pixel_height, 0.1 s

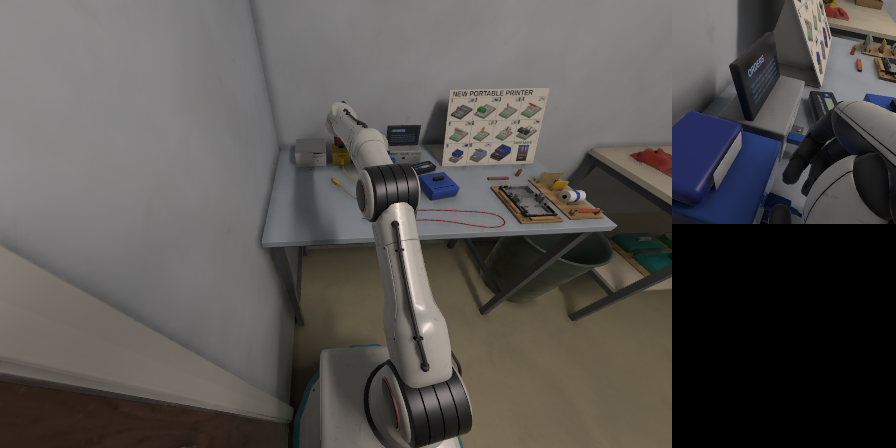R 147 521 866, 0 90 44, 100 -1 3, 13, tips 24 43 154, 24 91 157, 9 62 105, -14 57 93, -30 56 84. Base. Camera 562, 0 73 68, 100 0 0

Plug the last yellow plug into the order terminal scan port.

R369155057500500500501t500500500i500499500m500500500r500500499l501499501
